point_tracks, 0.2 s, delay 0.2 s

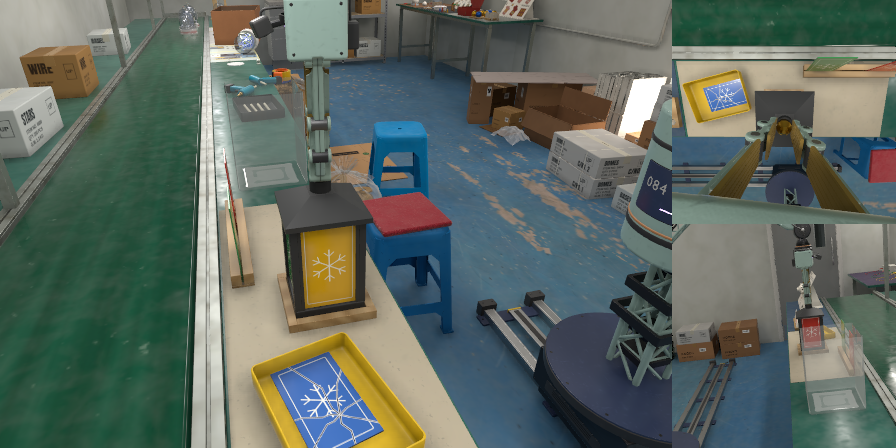R -27 -99 738, 1 87 49, -10 -49 87, 29. Base. Camera 551, -2 -87 -49
0: (315.3, 83.7, 0.679)
1: (319.0, 166.4, 0.716)
2: (316.9, 154.9, 0.759)
base: (0.000, 0.000, 0.000)

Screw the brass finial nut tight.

0: (315.2, 83.7, 0.679)
1: (318.1, 162.9, 0.729)
2: (317.7, 158.2, 0.746)
